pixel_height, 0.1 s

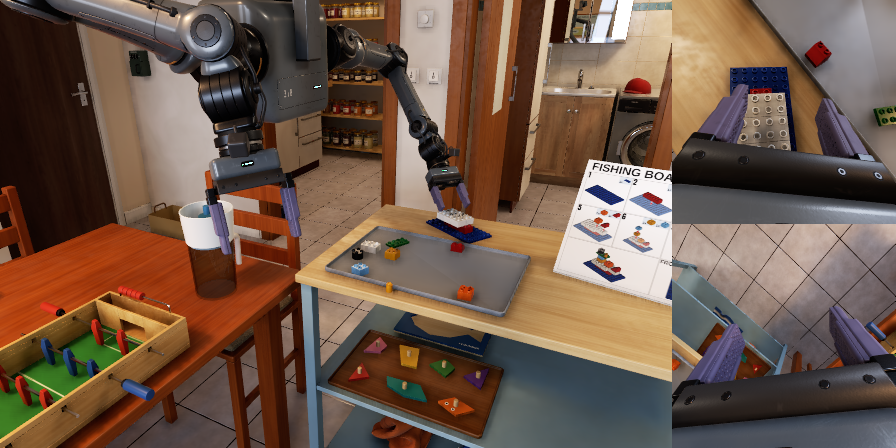R -116 283 645, 18 95 -25, -92 8 -38, 94. L 347 504 1366, 22 65 -73, -96 1 -28, 75. Base. Camera 591, -1 38 93, 100 2 0

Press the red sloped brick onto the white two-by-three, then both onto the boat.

L454206086502517501469 B500500500
